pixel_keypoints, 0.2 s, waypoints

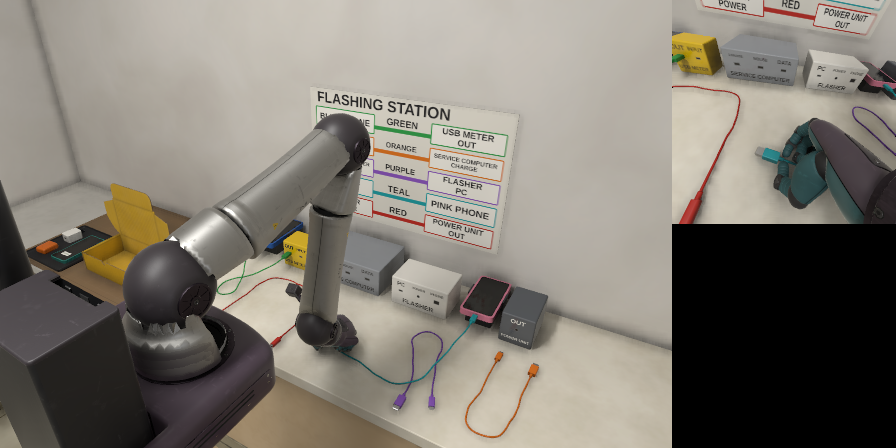R -24 278 1167, -30 63 71, 75 -30 59, 0, tips 17 36 106, 19 58 108, 7 43 75, -10 40 66, -21 39 59. Base. Camera 1723, -2 -88 -47

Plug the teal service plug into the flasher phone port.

R503637504483679502491671506t500504501i500496501m500500500l500500500 B500500500
